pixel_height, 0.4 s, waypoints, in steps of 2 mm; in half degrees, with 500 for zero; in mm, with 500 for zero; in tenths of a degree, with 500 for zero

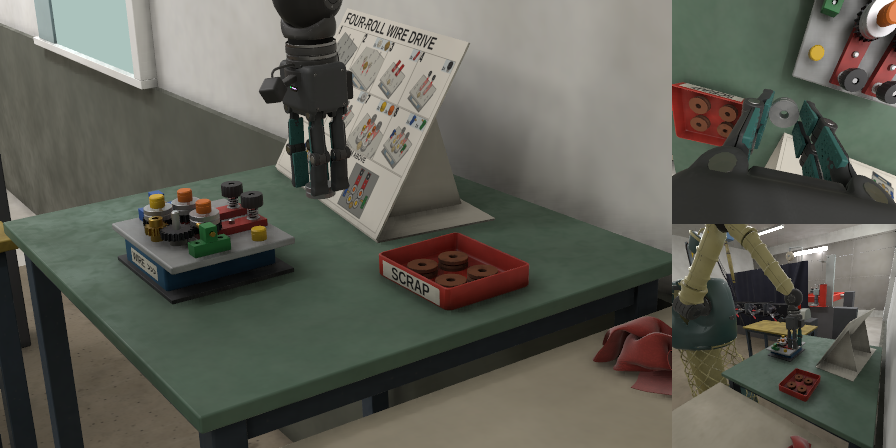R -40 390 1289, 1 100 0, -51 0 86, 36. Base. Camera 1379, -2 34 94, 100 5 0

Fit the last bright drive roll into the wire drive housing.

R190163508500500501494 B500500500
